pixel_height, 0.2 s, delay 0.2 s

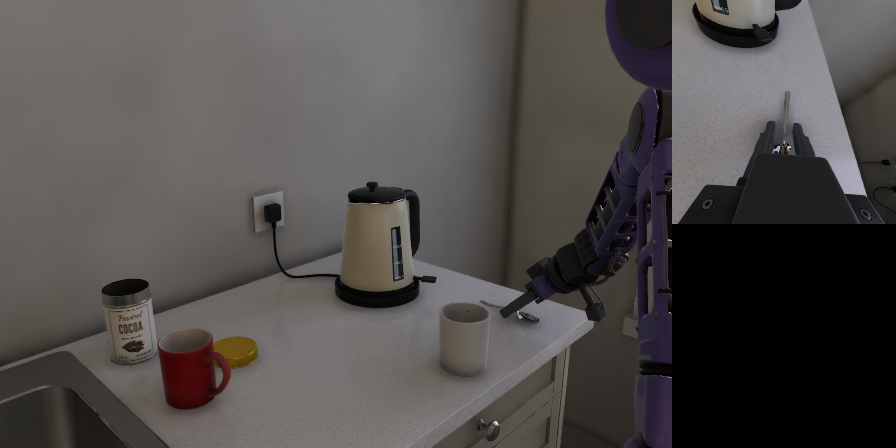R 328 485 1028, -35 70 62, 80 -13 59, 26. Camera 503, -1 29 96, 100 2 0

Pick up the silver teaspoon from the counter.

R502300024472501486504
